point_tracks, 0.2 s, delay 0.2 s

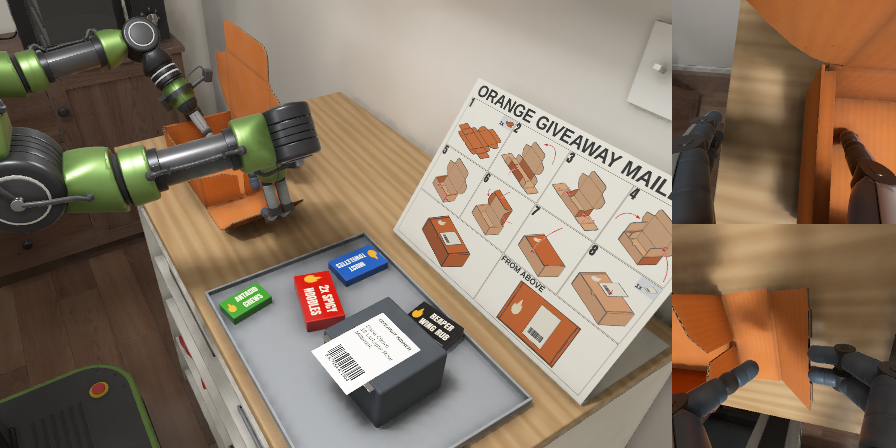R -130 -40 971, -14 62 77, 49 72 -49, 46, tips 0 -33 129, 12 30 129, -12 30 129. L -296 -210 1239, 30 55 78, 51 60 -62, 126, tips 0 72 146, 12 -74 147, -12 -74 146. Base. Camera 624, 1 -79 -62
0: (265.0, 152.4, 0.879)
1: (254.6, 188.1, 0.988)
2: (270.5, 214.0, 0.955)
3: (0.000, -0.033, 0.129)
4: (0.012, 0.030, 0.129)
5: (-0.012, 0.030, 0.129)
10: (177.7, 92.1, 1.145)
11: (217.7, 147.1, 1.194)
12: (194.2, 115.6, 1.284)
13: (0.000, 0.072, 0.146)
14: (0.012, -0.074, 0.147)
15: (-0.012, -0.074, 0.146)
base: (0.000, 0.000, 0.000)

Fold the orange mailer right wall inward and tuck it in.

0: (273.0, 160.1, 0.865)
1: (259.5, 191.5, 0.975)
2: (274.5, 217.7, 0.949)
4: (0.012, 0.027, 0.130)
5: (-0.012, 0.027, 0.130)
10: (179.7, 98.8, 1.151)
11: (216.9, 152.5, 1.209)
12: (194.8, 120.0, 1.287)
13: (0.000, 0.069, 0.148)
base: (0.000, 0.000, 0.001)
